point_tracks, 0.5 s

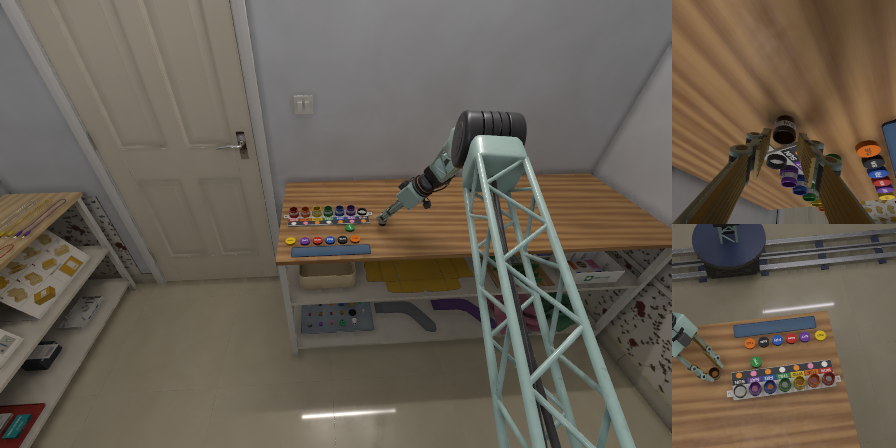R 220 -40 1359, -47 43 77, -59 50 -63, 45. Camera 870, 0 -78 -62
0: (400.4, 201.3, 1.266)
1: (387.1, 210.8, 1.380)
2: (380.0, 217.7, 1.338)

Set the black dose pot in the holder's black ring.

0: (400.2, 201.9, 1.268)
1: (386.4, 211.9, 1.378)
2: (380.6, 217.6, 1.344)
